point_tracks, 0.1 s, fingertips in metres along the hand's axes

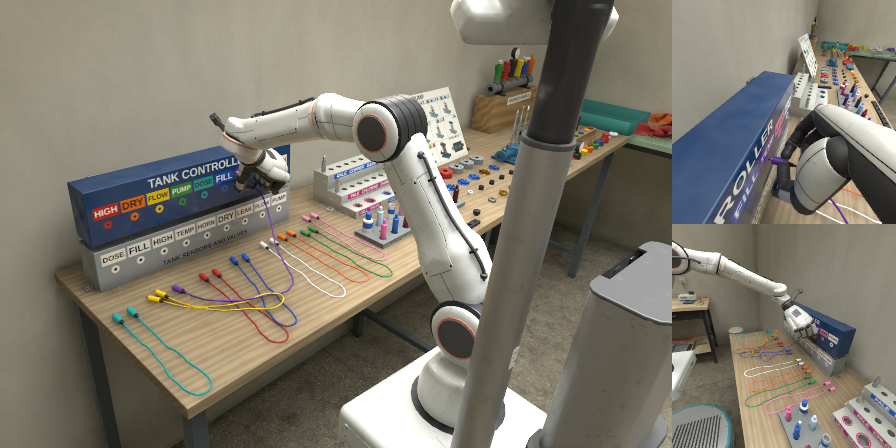R -235 -97 1421, -42 58 70, 69 -30 66, 0, tips 24 53 154, 26 80 156, 9 64 89, -14 61 79, -31 59 72. Base. Camera 746, 6 -88 -46
0: (263.6, 158.3, 1.337)
1: (246.7, 188.4, 1.415)
2: (252.5, 186.6, 1.428)
3 thumb: (0.024, 0.053, 0.154)
4 index: (0.026, 0.080, 0.156)
5 middle: (0.009, 0.064, 0.089)
6 ring: (-0.014, 0.061, 0.079)
7 little: (-0.031, 0.059, 0.072)
base: (0.000, 0.000, 0.000)

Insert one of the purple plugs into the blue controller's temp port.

0: (259.8, 156.4, 1.339)
1: (243.0, 186.5, 1.417)
2: (248.9, 184.7, 1.430)
3 thumb: (0.026, 0.068, 0.147)
4 index: (0.029, 0.065, 0.148)
7 little: (-0.030, 0.059, 0.073)
